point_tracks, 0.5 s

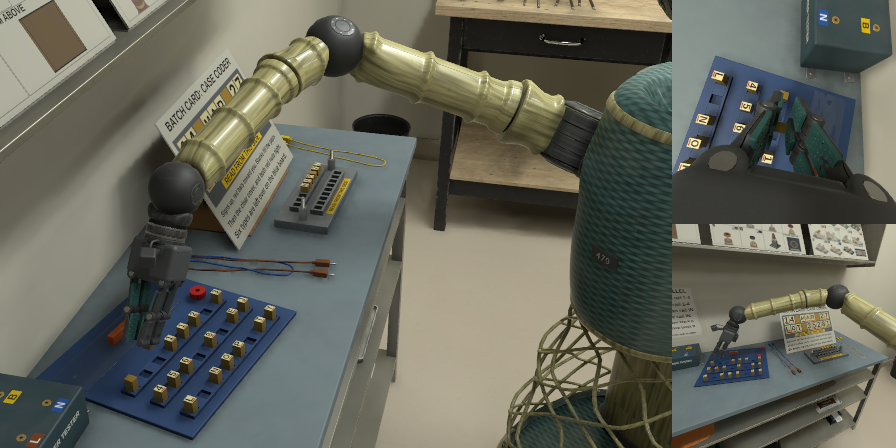R -304 170 1332, -24 97 3, -91 -23 35, 15. Base. Camera 939, 1 -85 -52
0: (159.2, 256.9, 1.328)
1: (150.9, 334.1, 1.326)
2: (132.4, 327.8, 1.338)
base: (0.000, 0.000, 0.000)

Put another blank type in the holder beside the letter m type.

0: (194.2, 212.9, 1.410)
1: (186.9, 285.3, 1.409)
2: (172.2, 281.3, 1.418)
